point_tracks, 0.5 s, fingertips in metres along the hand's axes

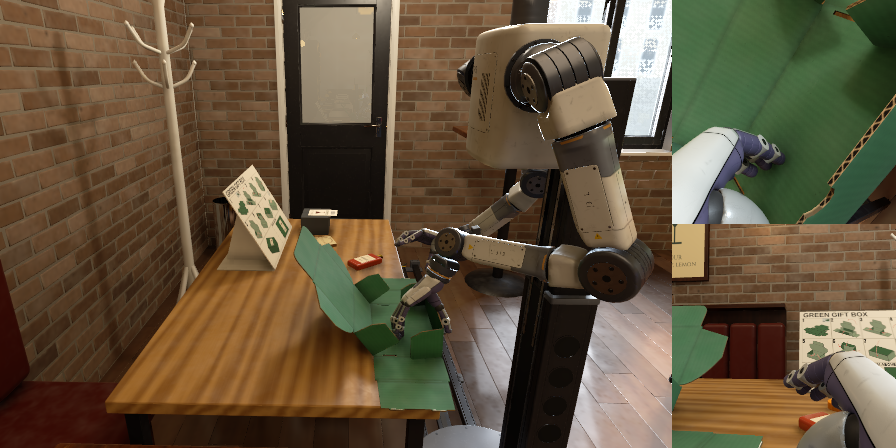R 248 97 1393, -64 65 -41, -72 -69 3, 96, tips 15 -12 123, 21 103 125, 4 106 125, -13 107 121, -27 101 104. L 208 254 1048, 17 98 3, 95 -16 -27, 96, tips 16 10 123, 21 -102 125, 4 -106 125, -13 -107 122, -28 -104 102. Base. Camera 1413, 0 -95 -33
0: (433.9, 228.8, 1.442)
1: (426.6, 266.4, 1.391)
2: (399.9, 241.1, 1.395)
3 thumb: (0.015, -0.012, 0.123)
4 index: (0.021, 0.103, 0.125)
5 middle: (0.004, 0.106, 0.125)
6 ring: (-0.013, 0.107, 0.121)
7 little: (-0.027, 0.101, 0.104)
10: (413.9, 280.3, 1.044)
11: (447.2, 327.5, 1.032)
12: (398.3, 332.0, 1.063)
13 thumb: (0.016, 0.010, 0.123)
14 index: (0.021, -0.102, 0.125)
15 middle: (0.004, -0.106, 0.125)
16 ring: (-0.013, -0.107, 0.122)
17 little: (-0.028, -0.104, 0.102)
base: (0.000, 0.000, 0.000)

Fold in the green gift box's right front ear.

0: (426.1, 247.8, 1.441)
1: (416.1, 284.4, 1.383)
2: (390.0, 257.8, 1.401)
3 thumb: (0.015, -0.011, 0.123)
4 index: (0.021, 0.105, 0.125)
5 middle: (0.004, 0.105, 0.126)
6 ring: (-0.012, 0.106, 0.121)
7 little: (-0.028, 0.104, 0.102)
10: (412.7, 285.3, 1.049)
11: (446.1, 331.1, 1.034)
12: (402.8, 337.3, 1.064)
13 thumb: (0.015, 0.007, 0.123)
14 index: (0.027, -0.091, 0.127)
